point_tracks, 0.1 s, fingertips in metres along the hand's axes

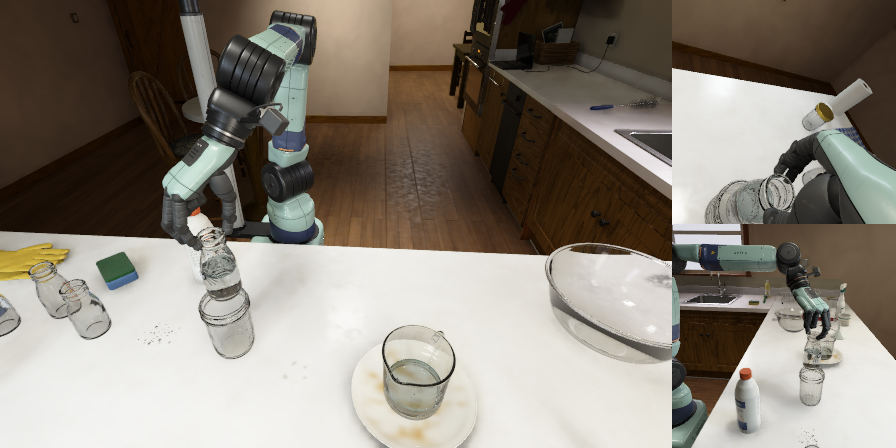R -189 14 535, 3 83 55, -78 36 -51, 34, tips 16 21 124, 24 70 125, 6 71 125, -10 43 56, -22 42 51. Camera 554, -3 -84 -55
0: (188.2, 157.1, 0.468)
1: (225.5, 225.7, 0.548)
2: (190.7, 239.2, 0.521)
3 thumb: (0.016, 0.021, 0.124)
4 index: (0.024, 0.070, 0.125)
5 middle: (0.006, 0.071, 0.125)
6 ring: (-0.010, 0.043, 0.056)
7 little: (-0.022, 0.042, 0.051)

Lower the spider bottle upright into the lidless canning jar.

0: (185.4, 157.2, 0.467)
1: (218.3, 227.7, 0.543)
2: (193.0, 237.4, 0.524)
3 thumb: (0.017, 0.044, 0.118)
4 index: (0.023, 0.058, 0.122)
5 middle: (0.006, 0.060, 0.122)
7 little: (-0.021, 0.042, 0.051)
